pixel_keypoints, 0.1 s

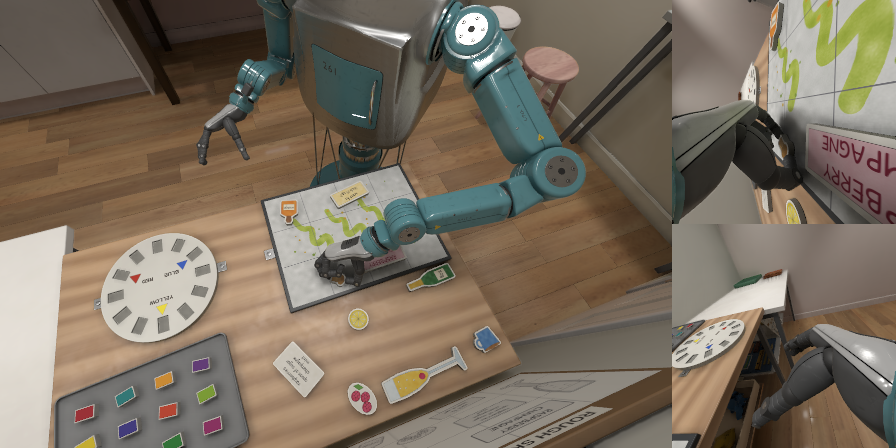R -298 -176 796, 9 98 16, -100 8 4, 96, tips 15 -12 123, 21 106 124, 4 106 125. L 2 134 685, -15 87 48, 97 22 -10, 18, tips 17 -23 107, 17 -68 108, 6 -44 66. Base. Camera 676, 2 -46 -89

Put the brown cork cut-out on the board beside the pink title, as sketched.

R381330500 L508521502507589503494584502t500497499i500505499m500500499 B500500500
